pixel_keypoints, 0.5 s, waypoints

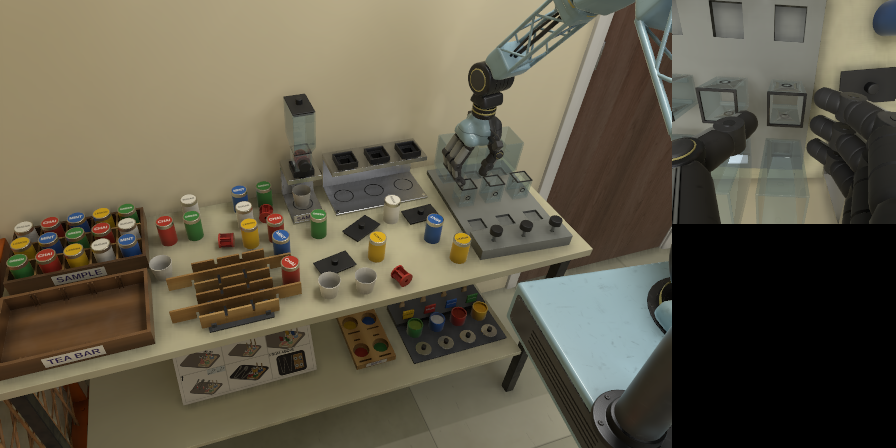R 372 -147 1435, -1 75 66, -97 15 -18, 54, tips 0 -39 176, 30 38 178, 0 38 178, -30 38 178. Base. Camera 962, 1 -75 -66

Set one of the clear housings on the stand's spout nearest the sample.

R637381519642433518615438518t500500500i500500500m500500500r500500500
